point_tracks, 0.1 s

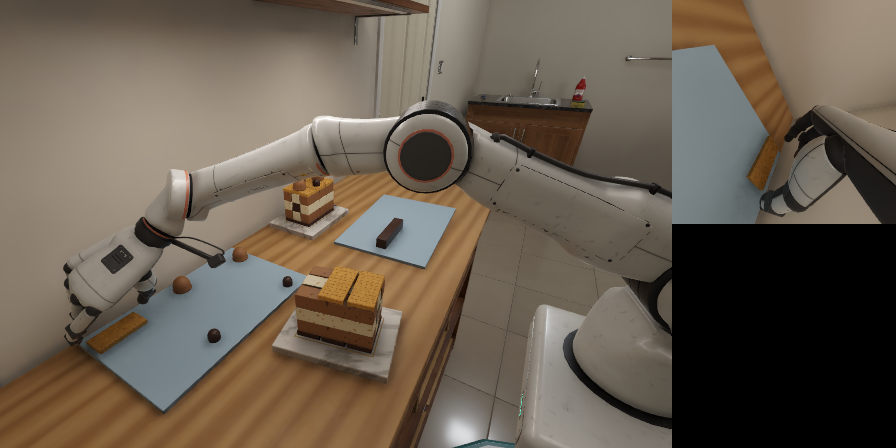R -432 177 636, -47 62 63, -50 40 -77, 72, tips 22 3 177, 22 131 178, 9 62 105, -14 57 93, -30 55 84. Base. Camera 509, -1 -88 -47
0: (113.5, 283.8, 0.560)
1: (134.0, 301.0, 0.671)
2: (85.1, 330.6, 0.601)
3: (0.022, 0.003, 0.177)
4: (0.022, 0.131, 0.178)
5: (0.009, 0.062, 0.105)
6: (-0.014, 0.057, 0.093)
7: (-0.030, 0.055, 0.084)
base: (0.000, 0.000, 0.000)

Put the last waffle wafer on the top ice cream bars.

0: (118.5, 293.7, 0.563)
1: (138.4, 308.5, 0.674)
2: (90.0, 338.9, 0.604)
3: (0.022, 0.004, 0.177)
